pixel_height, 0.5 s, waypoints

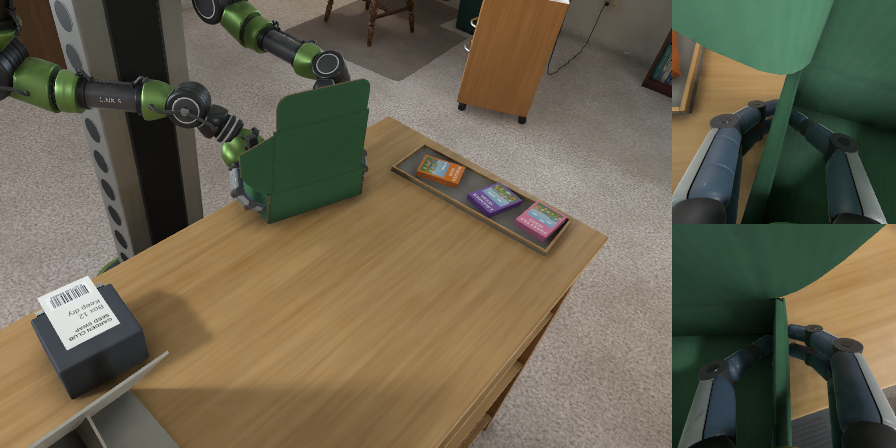R -78 713 800, 40 70 -60, -84 1 -55, 11, tips 0 -18 143, 12 10 143, -12 10 143. L 100 719 911, 50 67 -55, -75 2 -66, 4, tips 0 11 145, 12 -10 146, -12 -12 147. Base. Camera 746, 6 68 73, 100 -9 0

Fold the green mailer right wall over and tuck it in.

R262204032500501500489t500524489i500485494m500484493 L352178027499499499496t500488495i500507497m500511495 B500500500
